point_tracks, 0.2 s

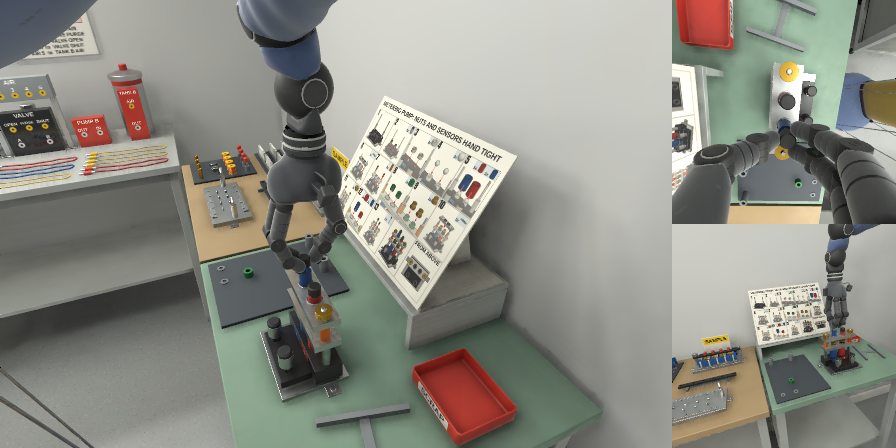R -49 49 639, -3 86 52, -92 18 -35, 10, tips 0 -16 177, 15 17 178, -15 16 178. Camera 1435, -2 -85 -53
0: (304.2, 187.0, 0.577)
1: (313.7, 251.2, 0.645)
2: (296.4, 255.0, 0.634)
3: (0.000, -0.016, 0.177)
4: (0.015, 0.017, 0.178)
5: (-0.015, 0.016, 0.178)

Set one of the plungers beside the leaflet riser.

0: (302.3, 163.7, 0.558)
1: (309.4, 233.0, 0.624)
2: (297.5, 235.4, 0.617)
3: (0.000, -0.010, 0.174)
4: (0.015, 0.012, 0.176)
5: (-0.015, 0.011, 0.176)
